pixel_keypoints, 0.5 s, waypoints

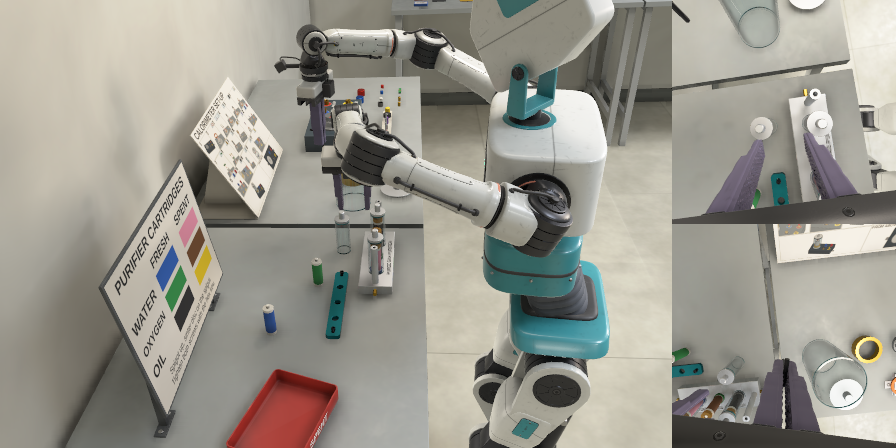R -42 -219 1684, 6 83 55, 35 -54 77, 4. L 44 -50 1584, 8 68 73, 99 1 -11, 52. Base. Camera 995, -6 -83 -55

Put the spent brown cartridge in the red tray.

R479307500482374502484370498 L538428502553493488525493488 B500500500
